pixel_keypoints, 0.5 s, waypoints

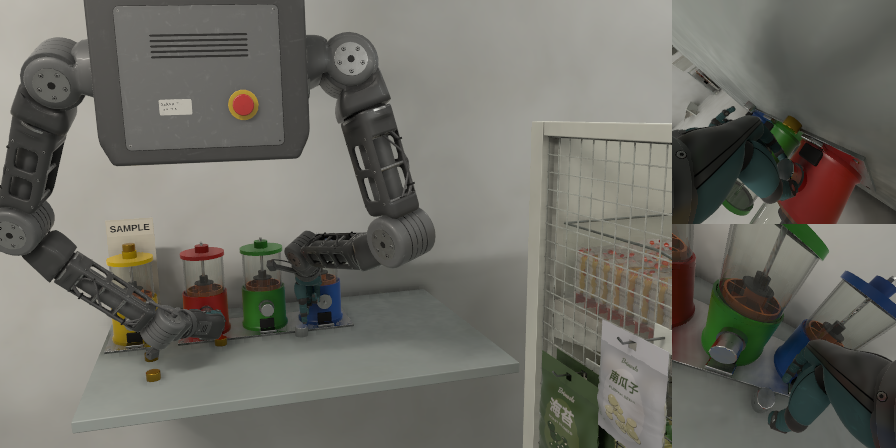R -79 234 1553, 3 98 19, 5 -19 98, 30, tips 15 16 124, 15 77 125, 6 44 74, -10 40 66. L -327 235 1513, -21 -19 96, -90 -35 -26, 16, tips 16 -24 124, 16 -67 126, 7 -44 63, -10 -43 56. Base. Camera 572, -3 -98 -19

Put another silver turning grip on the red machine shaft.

R467566500468639498470627503t500500500i500500500m500500500r500500499 L371663502362632501380640503t500507500i499492500m500500506r500501505 B500500500
